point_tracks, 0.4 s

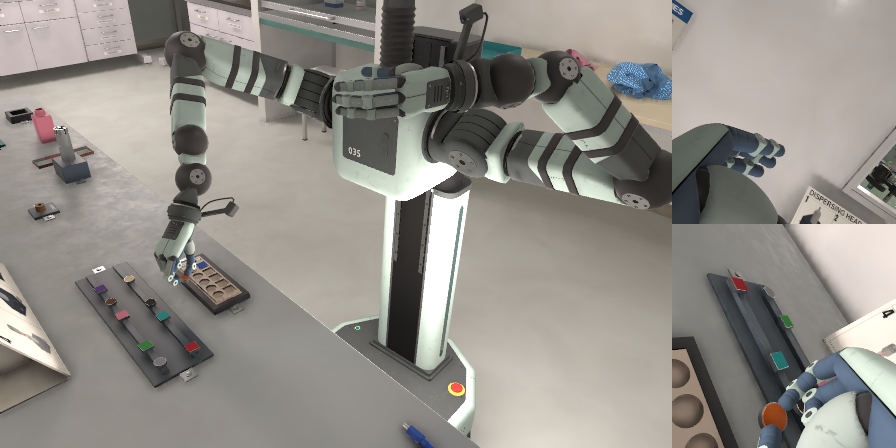R -301 110 1036, 3 90 43, -38 41 -83, 8, tips 14 24 91, 15 52 91, 6 38 53, -8 36 47. L 26 -181 671, -93 -16 33, 36 -47 81, 81, tips 13 10 103, 18 -89 104, 3 -89 105, -11 -90 102. Base. Camera 670, 0 -86 -52
0: (171.0, 224.0, 0.985)
1: (185.5, 275.9, 1.048)
2: (176.5, 283.0, 1.025)
3: (0.014, 0.024, 0.091)
4: (0.015, 0.052, 0.091)
5: (0.006, 0.038, 0.053)
6: (-0.008, 0.036, 0.047)
10: (450.2, 86.8, 0.631)
11: (367.6, 70.9, 0.711)
12: (341.1, 90.6, 0.630)
13: (0.013, 0.010, 0.103)
14: (0.018, -0.089, 0.104)
15: (0.003, -0.089, 0.105)
16: (-0.011, -0.090, 0.102)
base: (0.000, 0.000, 0.000)

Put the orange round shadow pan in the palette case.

0: (177.4, 215.6, 1.017)
1: (195.2, 268.2, 1.072)
2: (187.0, 272.5, 1.058)
3: (0.015, 0.028, 0.088)
4: (0.016, 0.047, 0.089)
10: (450.0, 86.8, 0.631)
11: (367.4, 70.9, 0.711)
12: (340.9, 90.6, 0.630)
